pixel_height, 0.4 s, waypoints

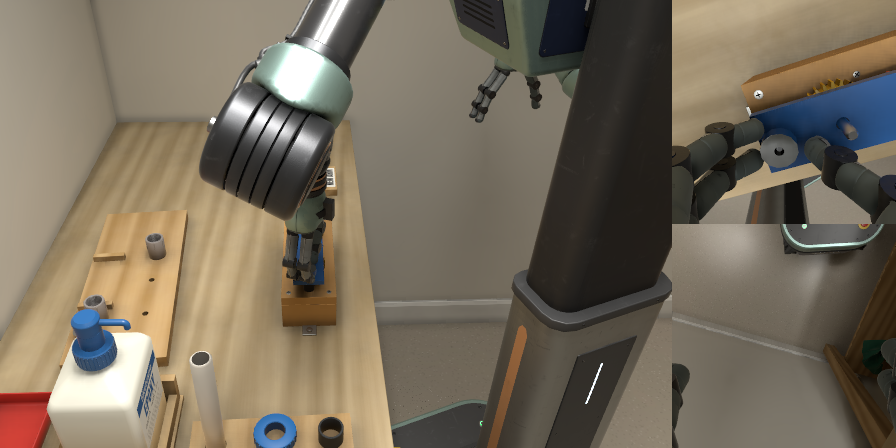R 367 563 1191, 0 100 0, -93 0 -38, 126, tips 0 -75 146, 12 74 147, -12 74 147. L -38 636 758, 0 100 0, 31 0 95, 27, tips 0 23 145, 12 -22 146, -12 -21 146. Base. Camera 751, 1 59 81, 100 -1 0

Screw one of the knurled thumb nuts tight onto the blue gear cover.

R506107188500500500500i500500500m500500500 L307264115500501500492t500496500i500505500m500504500 B500500500
